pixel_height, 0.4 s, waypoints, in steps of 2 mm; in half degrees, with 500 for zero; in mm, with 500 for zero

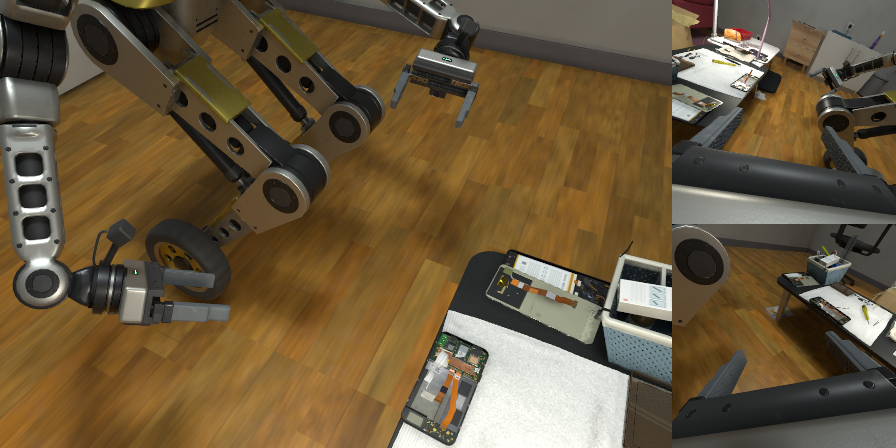R -180 553 428, 89 41 22, 40 -43 -81, 110. L 161 455 764, -39 29 -87, -92 -10 38, 110. Camera 917, 0 69 72, 100 1 0

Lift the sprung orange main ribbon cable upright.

R212296180 L426111229
